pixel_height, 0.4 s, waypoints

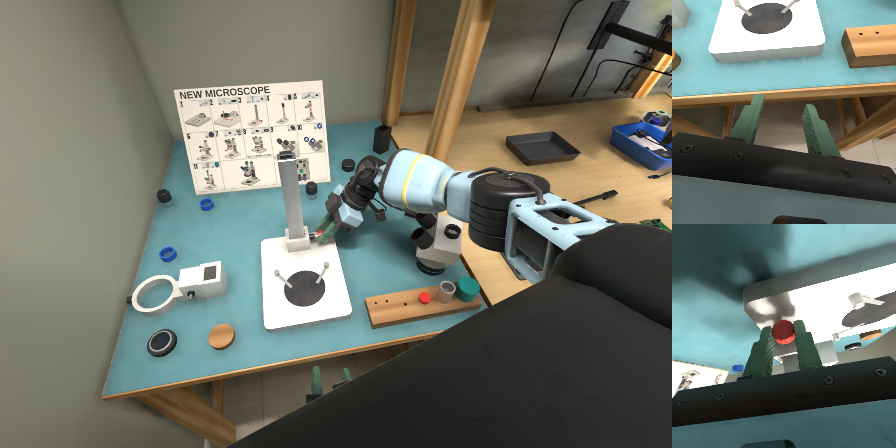R -37 596 524, -60 79 -15, 20 -3 -98, 24. L -9 608 187, -16 54 82, 97 25 2, 46. Base. Head -26 47. Camera 647, 0 73 68, 100 0 0

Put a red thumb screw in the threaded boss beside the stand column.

R320232050493500499491 L330375039 B500500500
